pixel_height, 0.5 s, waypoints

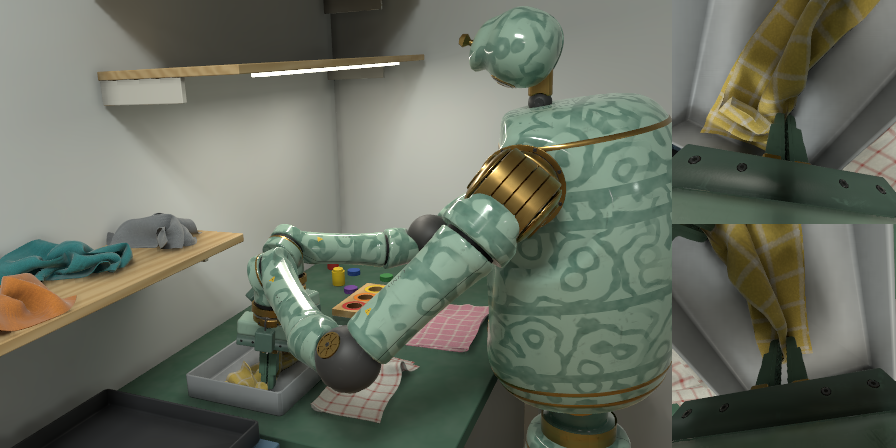R -111 558 1249, 2 100 -2, -81 2 59, 9. L -153 561 1115, -12 99 3, 97 12 -19, 2. Base. Camera 579, -1 24 97, 100 5 0

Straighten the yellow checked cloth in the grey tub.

R298336043502494501498 L268369041498510493498 B500500500
